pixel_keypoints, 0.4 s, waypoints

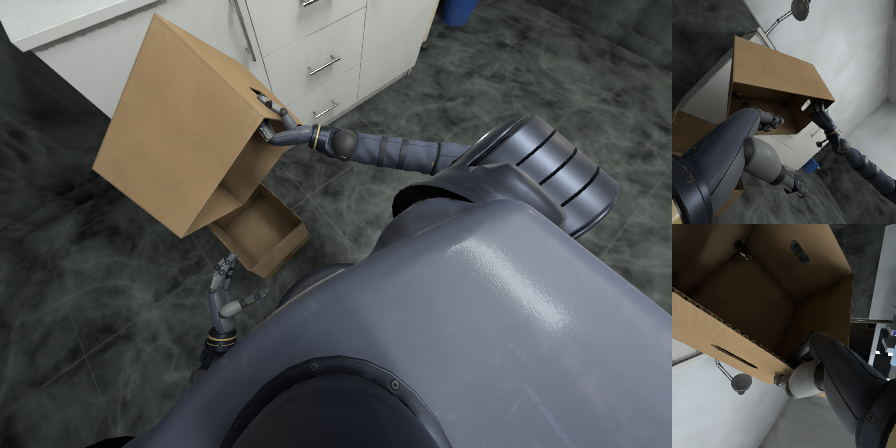R -178 -278 517, -60 -71 -37, -80 56 21, 0, tips 15 37 124, 21 48 125, 5 50 123, -12 51 122, -27 50 109. L -211 123 539, 70 -68 19, 70 71 -2, 96, tips 15 12 123, 21 -106 124, 4 -106 125, -13 -107 122, -28 -104 102. Camera 1097, 0 -36 -93

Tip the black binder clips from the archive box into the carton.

R459393518430324486424332484t506539479i497481490m500494496r501491495l500498499 L372631499
